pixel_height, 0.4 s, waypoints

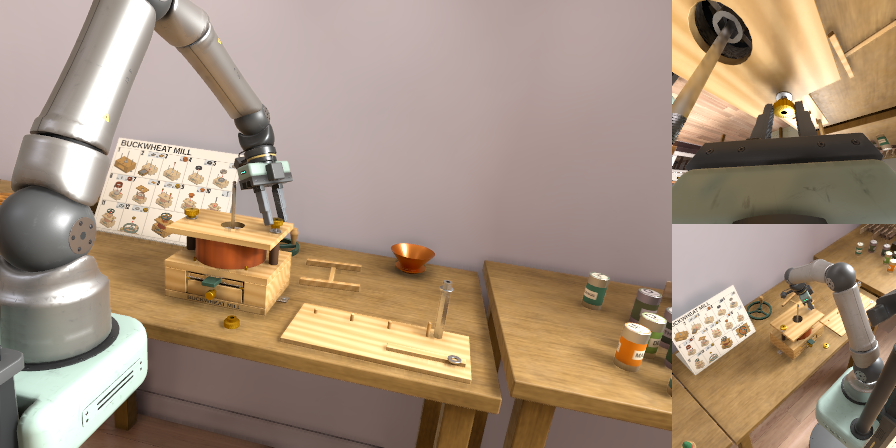R -101 309 993, 32 90 -30, 67 0 74, 30. Base. Camera 499, 3 30 95, 99 -10 0

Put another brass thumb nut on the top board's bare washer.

R275219187500500500470
